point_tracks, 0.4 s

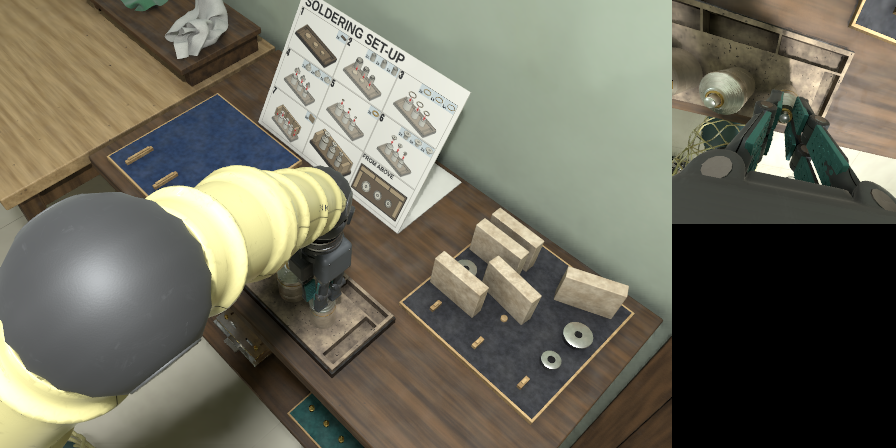R -23 107 1011, 0 61 79, 67 59 -45, 15. Camera 977, 0 -61 -79
0: (319.7, 246.6, 0.916)
1: (313.7, 283.0, 1.019)
2: (328.1, 296.8, 1.003)

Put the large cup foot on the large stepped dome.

0: (319.4, 246.7, 0.916)
1: (310.4, 280.2, 1.022)
2: (331.0, 300.0, 1.000)
